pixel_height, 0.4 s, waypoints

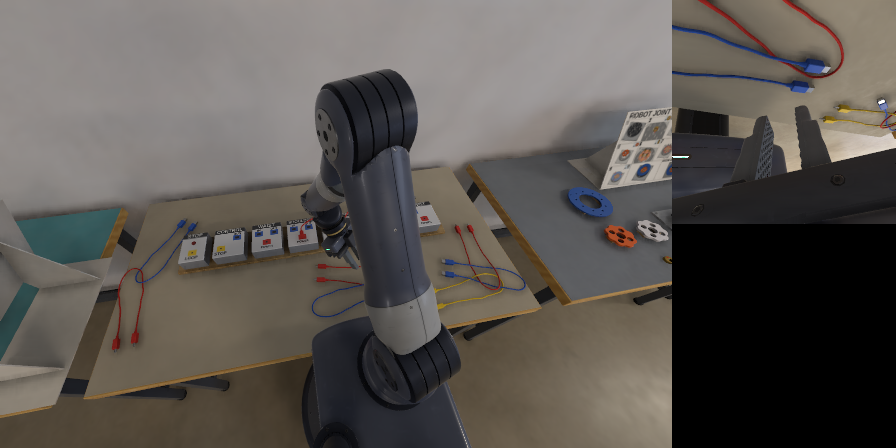R 61 644 335, 47 82 -32, 56 0 83, 23. Base. Head -10 54. Camera 770, 0 81 59, 100 0 0

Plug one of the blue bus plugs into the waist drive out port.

R357269100491454478500 B500500500 E501500
